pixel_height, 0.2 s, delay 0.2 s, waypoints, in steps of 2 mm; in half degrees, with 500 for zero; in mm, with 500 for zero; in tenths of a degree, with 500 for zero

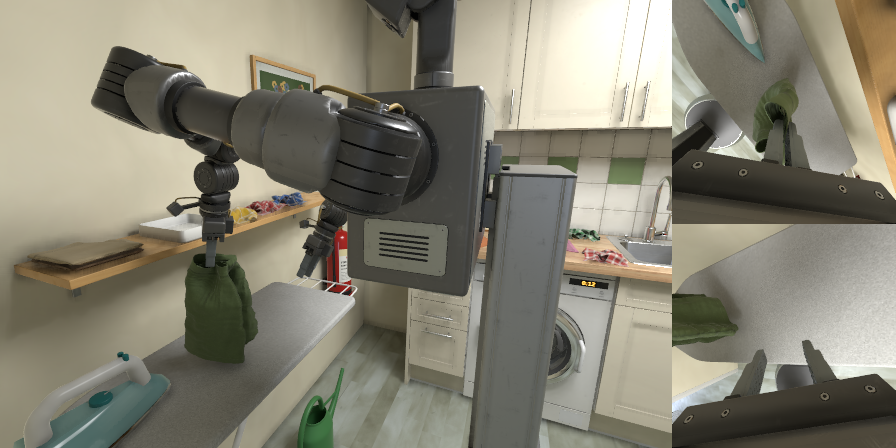R -99 400 1034, -44 88 -17, 31 32 90, 51. L -306 279 813, -19 98 10, -34 -16 93, 5. Base. Camera 1451, 0 23 97, 100 1 0

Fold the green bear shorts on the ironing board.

R304272526500500500500 L207257589507472498502 B501500500
